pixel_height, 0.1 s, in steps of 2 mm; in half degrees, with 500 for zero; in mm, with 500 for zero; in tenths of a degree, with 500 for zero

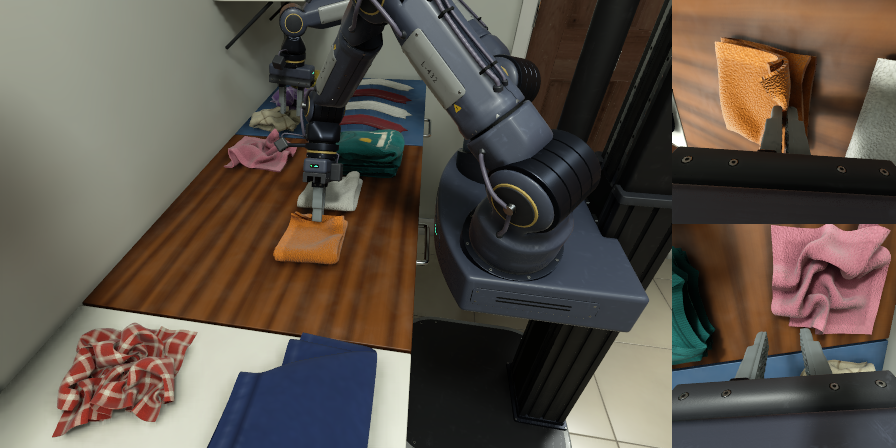R -134 422 1077, -11 99 -3, -97 -10 21, 34. L -52 510 701, -9 89 -45, 18 45 87, 4. Base. Camera 1349, -2 61 80, 100 3 0

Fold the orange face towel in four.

R290109463 L317214419499500500496 B500500500
